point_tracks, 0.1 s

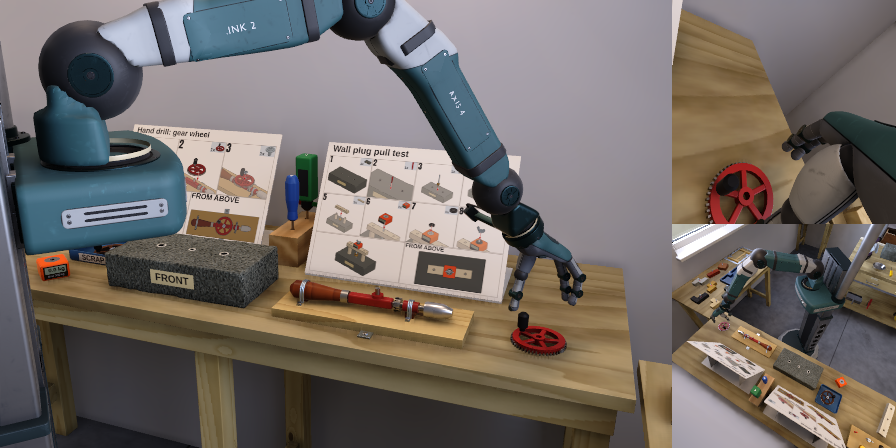R 350 128 1113, 0 95 32, 95 -10 30, 92, tips 15 -7 124, 21 100 125, 4 100 125. Base. Camera 557, 0 -95 -32
0: (548.0, 231.7, 1.076)
1: (512.3, 302.9, 1.097)
2: (568.8, 294.0, 1.130)
3: (0.015, -0.007, 0.124)
4: (0.021, 0.100, 0.125)
5: (0.004, 0.100, 0.125)
base: (0.000, 0.000, 0.000)

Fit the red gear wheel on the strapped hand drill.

0: (547.3, 237.6, 1.081)
1: (510.8, 308.6, 1.102)
2: (569.1, 299.3, 1.136)
3: (0.015, -0.012, 0.123)
4: (0.021, 0.106, 0.124)
5: (0.004, 0.106, 0.125)
